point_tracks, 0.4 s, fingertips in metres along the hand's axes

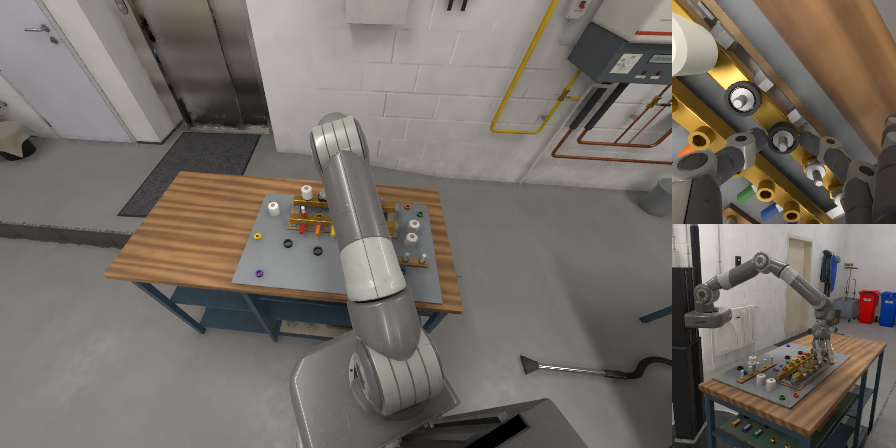R 4 -115 1078, 0 63 77, 77 -50 41, 35, tips 0 -31 176, 30 113 167, 0 27 178, -30 114 165. Base. Head -22 51. Camera 861, 0 -63 -77
0: (336.1, 172.7, 0.985)
1: (330.8, 198.3, 1.067)
2: (340.9, 192.4, 1.089)
3 thumb: (0.000, -0.031, 0.176)
4 index: (0.030, 0.113, 0.167)
5 middle: (0.000, 0.027, 0.178)
6 ring: (-0.030, 0.114, 0.165)
base: (0.000, 0.000, 0.000)
head: (-0.390, 0.886)

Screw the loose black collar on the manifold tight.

0: (336.0, 172.8, 0.986)
1: (336.0, 200.4, 1.060)
2: (335.6, 190.5, 1.097)
3 thumb: (0.000, -0.032, 0.176)
4 index: (0.030, 0.122, 0.160)
5 middle: (0.000, 0.029, 0.178)
6 ring: (-0.030, 0.122, 0.159)
